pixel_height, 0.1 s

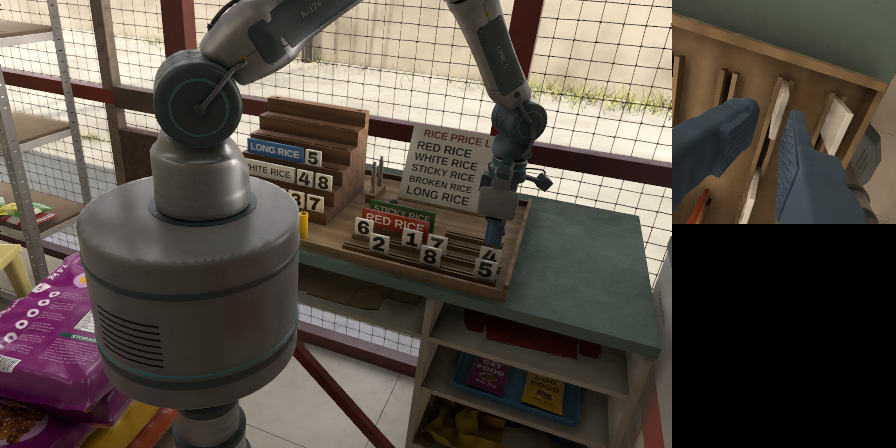R 343 507 962, -1 100 0, -39 0 -92, 20. Base. Camera 594, 2 45 89, 100 -5 0

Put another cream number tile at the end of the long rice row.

R492240081 B500500500
